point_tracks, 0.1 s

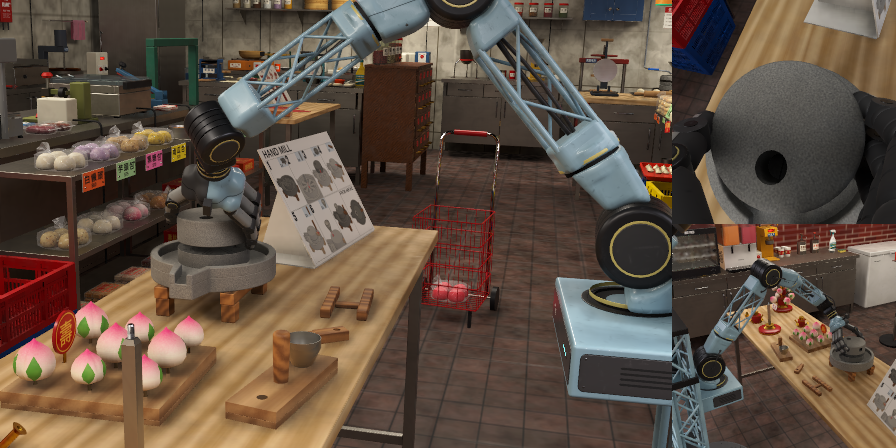R -240 -5 1647, -13 53 84, 98 17 5, 135, tips 0 -79 176, 30 72 178, 0 80 178, -30 79 178. Camera 539, 3 -97 -22
0: (212.5, 185.5, 1.547)
1: (172.1, 214.0, 1.644)
2: (251.3, 227.2, 1.651)
3: (0.000, -0.079, 0.176)
4: (0.030, 0.072, 0.178)
5: (0.000, 0.080, 0.178)
6: (-0.030, 0.079, 0.178)

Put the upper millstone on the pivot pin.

0: (213.1, 185.9, 1.545)
1: (176.5, 214.9, 1.642)
2: (248.1, 226.9, 1.649)
3: (0.000, -0.052, 0.180)
4: (0.030, 0.056, 0.179)
5: (0.000, 0.065, 0.181)
6: (-0.030, 0.061, 0.181)
